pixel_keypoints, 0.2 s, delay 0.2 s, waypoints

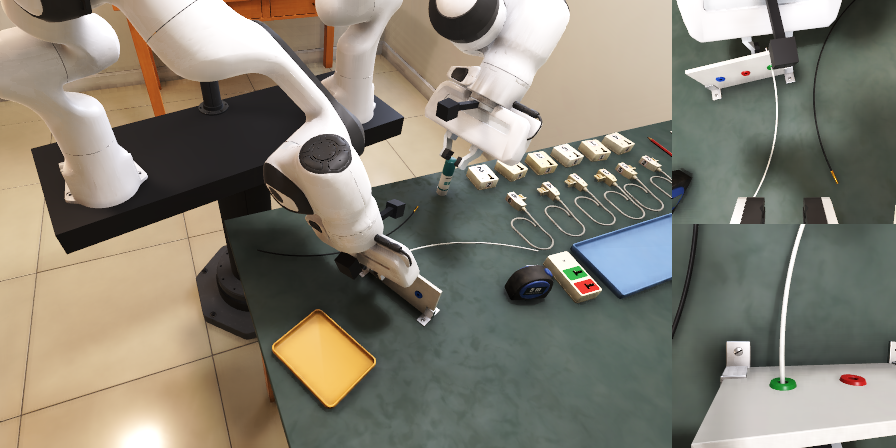R 64 78 763, 28 61 74, 72 37 -58, 26. L 213 -120 759, -44 82 36, -55 -57 61, 22. Camera 650, 5 -69 -72

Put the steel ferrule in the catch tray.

R519502502526554501545570501 L655305499
